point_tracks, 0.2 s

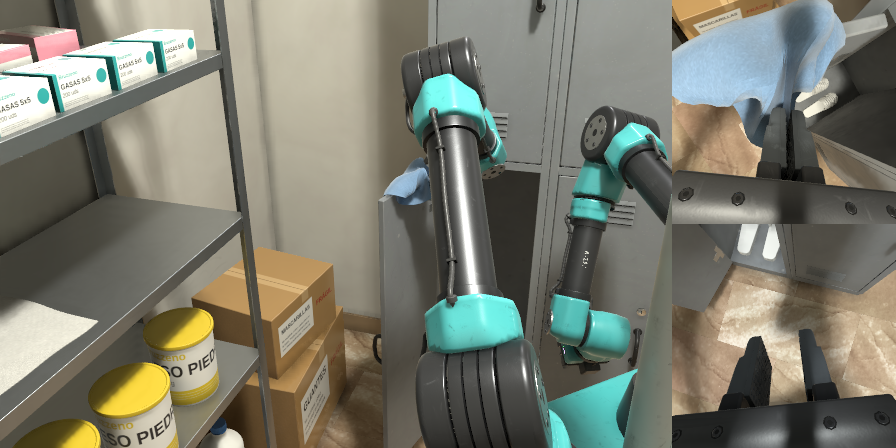R 523 296 1437, 1 43 90, 100 -6 2, 28. L 231 -104 1485, -24 49 84, 88 -25 40, 3. Camera 1515, -5 -90 -44
0: (591.8, 343.1, 1.328)
1: (562.2, 358.4, 1.436)
2: (583.8, 357.0, 1.437)
10: (458.1, 146.3, 1.385)
11: (441.0, 176.3, 1.490)
12: (432.7, 178.5, 1.480)

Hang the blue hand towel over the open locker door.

0: (591.8, 343.1, 1.328)
1: (562.1, 358.4, 1.436)
2: (583.8, 357.0, 1.437)
10: (455.5, 162.4, 1.404)
11: (438.9, 190.1, 1.510)
12: (429.9, 192.6, 1.500)
